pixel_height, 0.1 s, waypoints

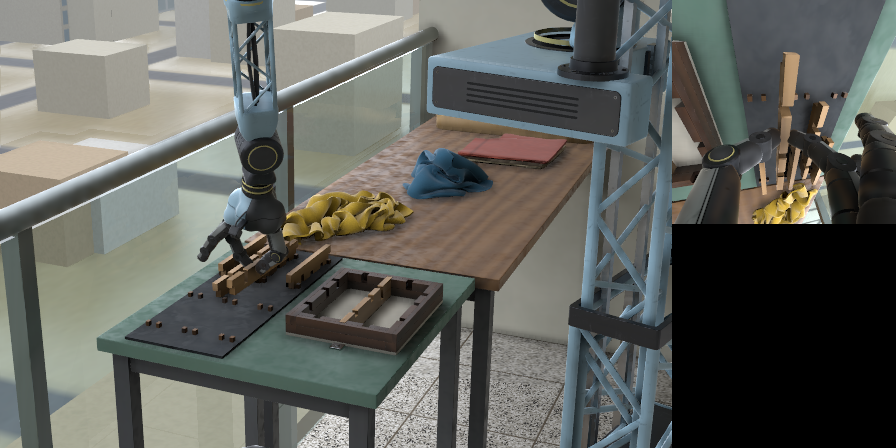R -161 766 1999, -7 95 31, -90 -20 39, 5, tips 0 -15 175, 30 100 174, 0 13 177, -30 106 171. Camera 856, 0 32 95, 100 0 0

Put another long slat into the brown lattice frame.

R273260098500500500495t500525486i500496501m500462477r500493504
